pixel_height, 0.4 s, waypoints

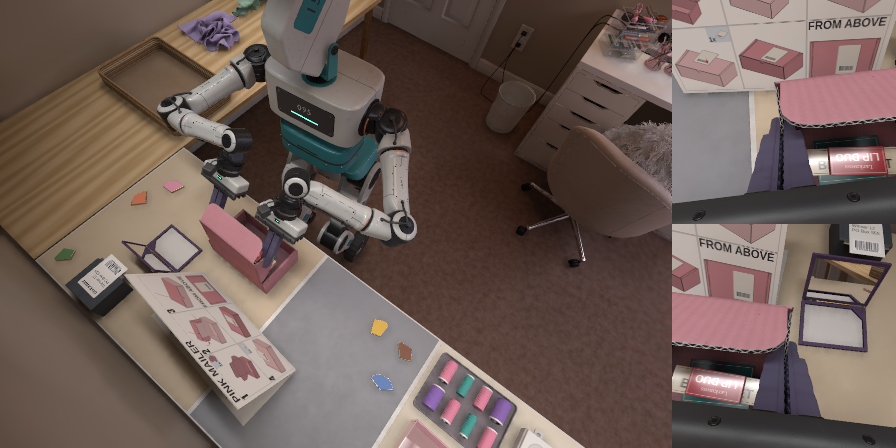R -304 957 525, -36 82 -44, -77 0 64, 2. L -141 958 397, -34 82 -46, -80 0 60, 2. Base. Camera 1132, 5 88 48, 100 -6 0

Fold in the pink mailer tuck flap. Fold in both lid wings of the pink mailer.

R211218175500496500498 L265261174500504500498 B500500500
